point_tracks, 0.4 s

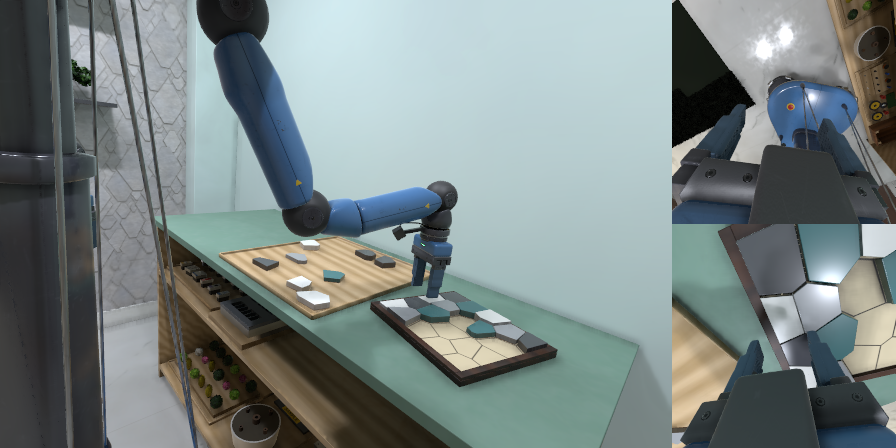R 218 154 848, -11 97 22, 31 25 -92, 59. L -674 45 880, -11 97 23, 99 9 8, 94. Base. Camera 1133, 11 -97 -23
0: (432.0, 238.9, 0.821)
1: (415.3, 279.4, 0.884)
2: (432.9, 292.7, 0.812)
10: (66.9, 194.2, 0.852)
11: (93.7, 242.7, 0.884)
12: (46.4, 238.8, 0.875)
base: (0.000, 0.000, 0.000)

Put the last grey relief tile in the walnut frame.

0: (386.7, 227.5, 0.887)
1: (378.8, 265.8, 0.955)
2: (382.2, 277.1, 0.875)
10: (66.8, 194.3, 0.853)
11: (93.6, 242.7, 0.885)
12: (46.3, 238.9, 0.875)
